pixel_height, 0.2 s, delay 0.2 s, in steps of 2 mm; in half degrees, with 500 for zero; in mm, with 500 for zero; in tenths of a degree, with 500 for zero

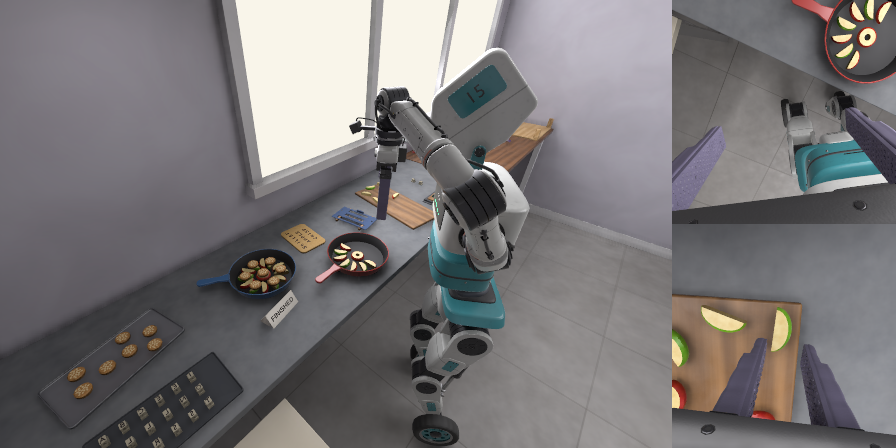R 276 769 1607, 0 100 1, 85 0 53, 37. L 128 423 720, 0 100 0, 17 0 99, 128. Base. Camera 1718, 0 57 82, 100 0 0

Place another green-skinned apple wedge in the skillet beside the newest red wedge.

R383176468 L382200647 B500500500
